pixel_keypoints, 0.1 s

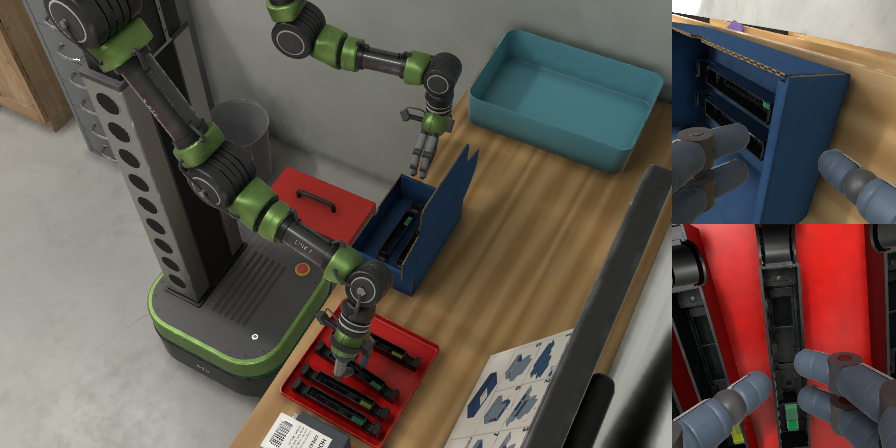R 37 284 1611, 8 56 82, 59 -69 42, 14, tips 0 -16 145, 12 15 147, -12 15 147. L 202 -126 1863, -25 95 20, 32 -11 94, 39, tips 0 29 145, 12 -28 146, -12 -28 147. Base. Camera 1522, -5 -59 -80

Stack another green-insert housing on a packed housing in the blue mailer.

R513671505511724503524698507t500494500i500507500m500506500 L598344500587418502582419498t500500500i500501500m500500500 B500500500
